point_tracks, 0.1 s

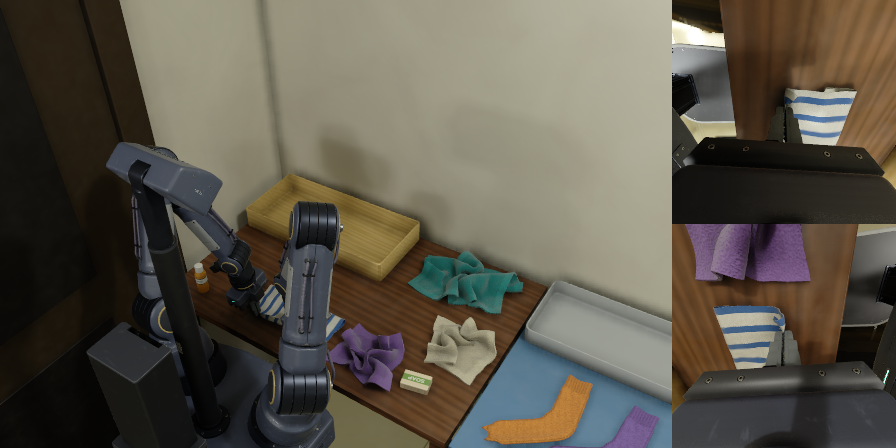R -72 285 1808, 14 68 72, -56 65 -51, 2. L -219 233 1887, 14 68 72, 55 -66 51, 2. Base. Camera 1376, -5 -78 -63
0: (299.1, 305.0, 1.722)
1: (309.7, 329.5, 1.814)
2: (304.8, 335.7, 1.803)
10: (243.7, 281.3, 1.801)
11: (256.7, 305.9, 1.893)
12: (251.8, 311.7, 1.882)
base: (0.000, 0.000, 0.000)

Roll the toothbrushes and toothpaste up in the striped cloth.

0: (300.1, 306.7, 1.726)
1: (310.5, 330.9, 1.818)
2: (306.1, 336.6, 1.808)
10: (244.2, 282.9, 1.805)
11: (257.3, 307.1, 1.897)
12: (252.9, 312.5, 1.887)
